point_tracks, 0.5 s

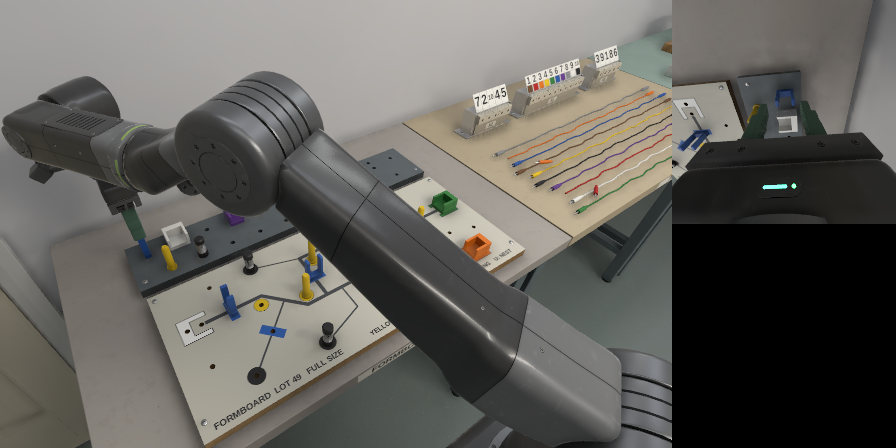R -362 0 736, -1 73 69, -55 -58 60, 46. Base. Camera 591, 2 -72 -69
0: (108.5, 168.1, 0.653)
1: (137.9, 233.8, 0.716)
2: (128.8, 212.4, 0.756)
base: (0.000, 0.000, 0.000)

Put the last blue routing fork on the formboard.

0: (112.5, 176.8, 0.667)
1: (140.7, 240.5, 0.730)
2: (131.5, 219.0, 0.769)
